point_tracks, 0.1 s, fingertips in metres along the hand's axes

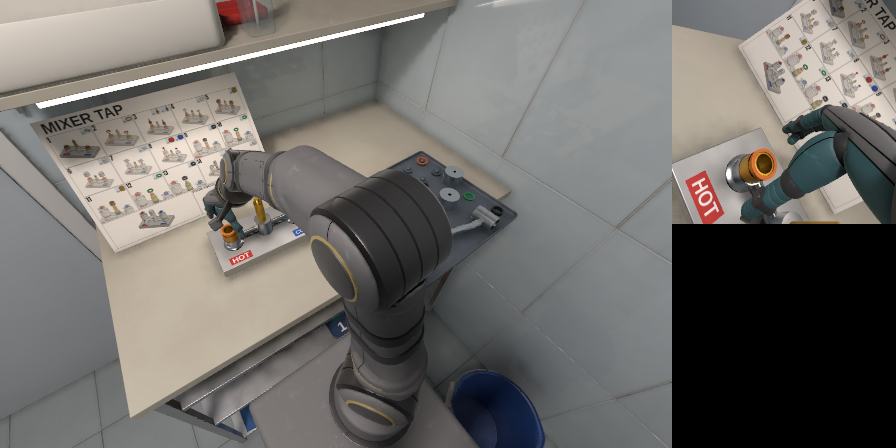R -236 -3 653, 0 64 77, -81 -45 38, 80, tips 14 -9 104, 18 87 105, 4 81 106. Base. Head -34 50. Camera 591, 0 -64 -76
0: (207.9, 180.1, 0.561)
1: (241.7, 232.5, 0.635)
2: (210.5, 211.7, 0.672)
3 thumb: (0.014, -0.009, 0.104)
4 index: (0.018, 0.087, 0.105)
5 middle: (0.004, 0.081, 0.106)
base: (0.000, 0.000, 0.000)
head: (-0.600, 0.871)

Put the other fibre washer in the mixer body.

0: (207.9, 180.1, 0.561)
1: (241.9, 232.6, 0.634)
2: (210.4, 211.7, 0.672)
3 thumb: (0.013, -0.010, 0.103)
4 index: (0.020, 0.089, 0.104)
5 middle: (0.005, 0.090, 0.105)
head: (-0.602, 0.872)
